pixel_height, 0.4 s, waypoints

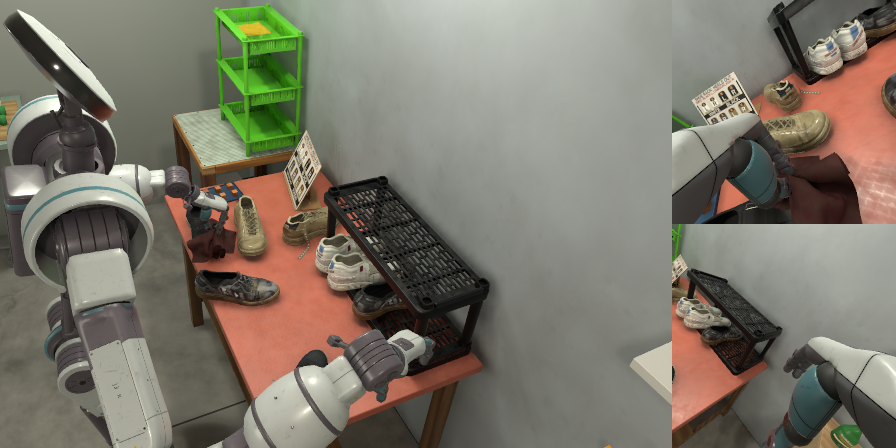R 208 1009 803, 12 98 14, 67 -18 72, 108, tips 21 -6 153, 30 122 155, 6 122 154. L -345 1318 1663, 0 100 0, -87 0 -49, 1, tips 17 -39 153, 32 -60 154, 6 -60 154. Base. Camera 1399, 4 61 79, 100 -7 0

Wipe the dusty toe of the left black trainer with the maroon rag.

R400373389500500500501t500499500i500499500m500500500 L214232062500500500499t507476492i497515493m501507496
